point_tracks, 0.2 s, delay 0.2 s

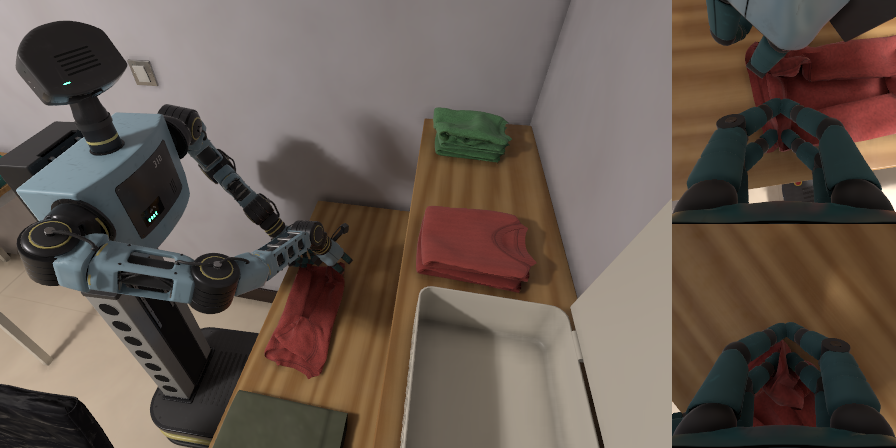R 20 119 1153, 43 43 80, 61 51 -60, 0, tips 19 -2 131, 19 7 133, -19 8 133, -19 -8 133. L -88 117 1160, 62 71 33, -38 64 -67, 0, tips 19 1 131, 19 -7 133, -19 -13 131, -19 4 131. Base. Camera 921, -5 -74 -67
0: (323.9, 246.9, 1.058)
1: (339.5, 259.8, 1.159)
2: (343.5, 263.6, 1.147)
3: (0.019, -0.002, 0.131)
4: (0.019, 0.007, 0.133)
5: (-0.019, 0.008, 0.133)
6: (-0.019, -0.008, 0.133)
10: (280.6, 233.5, 1.120)
11: (305.1, 263.2, 1.153)
12: (307.9, 258.6, 1.166)
13: (0.019, 0.001, 0.131)
14: (0.019, -0.007, 0.133)
15: (-0.019, -0.013, 0.131)
16: (-0.019, 0.004, 0.131)
base: (0.000, 0.000, 0.000)

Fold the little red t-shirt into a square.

0: (323.9, 245.8, 1.051)
1: (339.4, 259.0, 1.153)
2: (343.5, 262.8, 1.141)
3: (0.019, 0.025, 0.112)
4: (0.019, -0.034, 0.100)
5: (-0.019, -0.033, 0.100)
6: (-0.019, 0.034, 0.100)
10: (280.2, 232.1, 1.114)
11: (304.9, 262.0, 1.147)
12: (307.7, 257.4, 1.161)
13: (0.019, -0.025, 0.112)
14: (0.019, 0.033, 0.101)
15: (-0.019, 0.026, 0.104)
16: (-0.019, -0.033, 0.101)
